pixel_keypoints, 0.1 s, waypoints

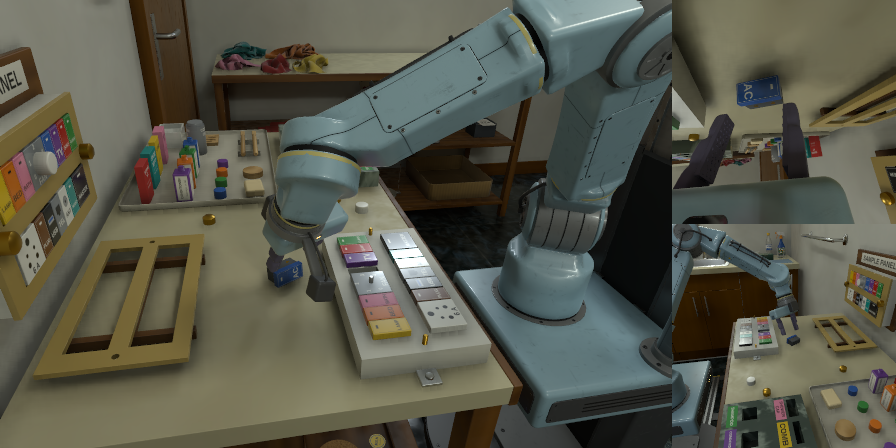R -79 50 605, -32 60 74, -76 30 -58, 51. Camera 388, 2 -87 -48

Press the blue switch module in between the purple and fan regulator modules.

R465479502462545504418573504
